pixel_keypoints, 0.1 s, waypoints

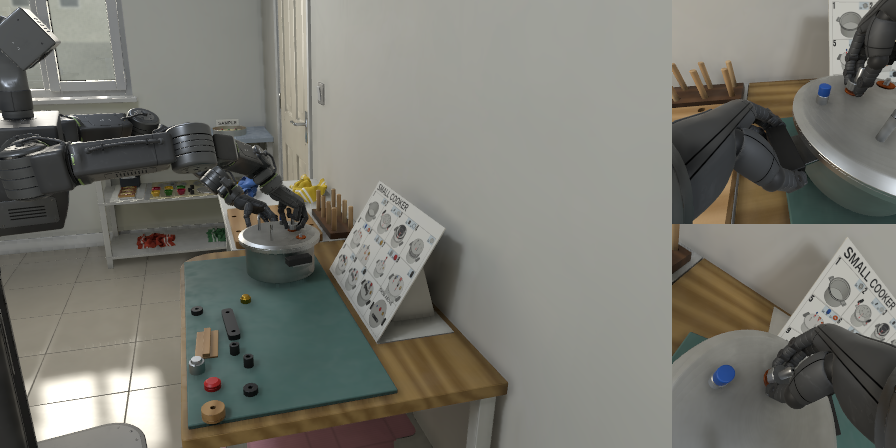R -118 3 1478, -1 94 33, 100 2 -4, 18, tips 14 23 104, 21 54 105, 5 55 106, -8 34 50, -18 33 45. L -216 13 1579, 27 92 -30, -90 13 -41, 60, tips 13 -10 104, 17 -82 105, 3 -83 105, -10 -80 102, -23 -79 90. Base. Camera 624, 0 -94 -33

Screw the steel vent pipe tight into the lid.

R454435499448498502464500496t500500500i500500500m500500500r500500501l501500501 L416450500414507502435502498t500487498i500508501m500502500r500502500l500500500 B500501500
